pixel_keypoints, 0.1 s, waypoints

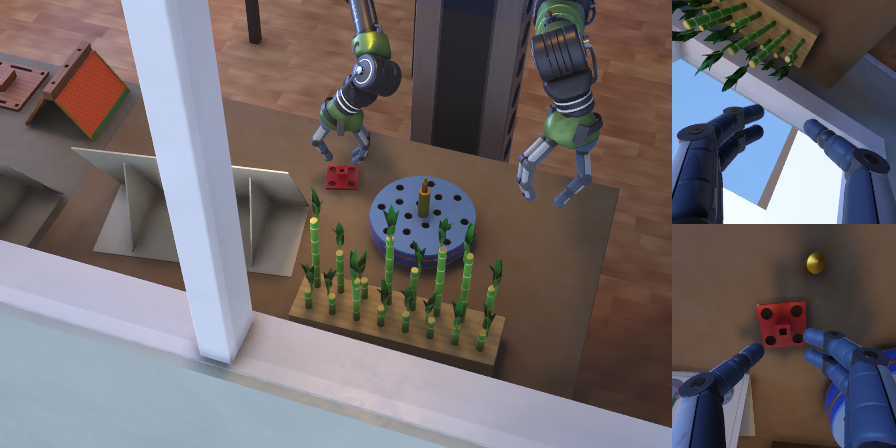R 13 -148 2131, 2 65 76, 100 1 -4, 40, tips 0 -29 146, 12 28 147, -12 28 147. L 344 -50 1639, -31 89 34, 94 24 23, 40, tips 0 29 145, 12 -28 147, -12 -28 147. Base. Camera 1602, -2 -65 -76

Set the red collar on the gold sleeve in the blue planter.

R504347509493407509518408509t500504499i500496499m500497499 L735352500t500500500i500501500m500501500 B500500500
